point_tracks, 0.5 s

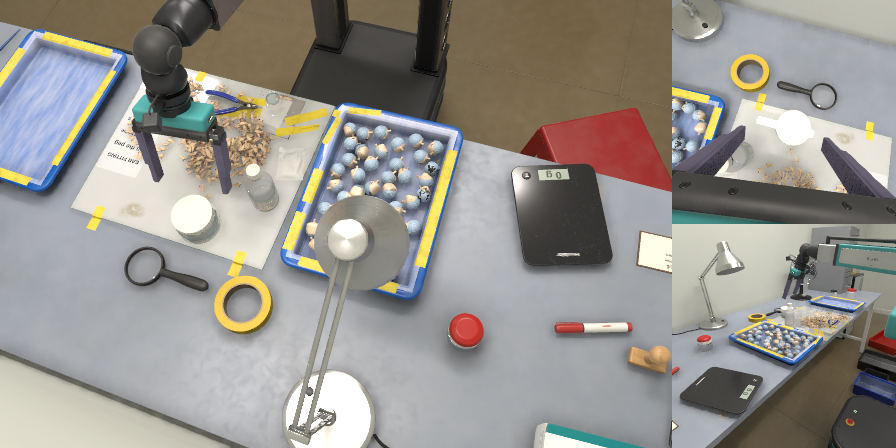R -271 -83 1056, 1 68 73, -97 -17 17, 128. Camera 1078, -8 -39 -92
0: (177.1, 127.1, 0.968)
1: (227.7, 184.9, 1.044)
2: (154.5, 172.3, 1.068)

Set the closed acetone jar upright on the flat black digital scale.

0: (173.8, 132.8, 1.003)
1: (221.9, 189.0, 1.079)
2: (152.0, 174.4, 1.105)
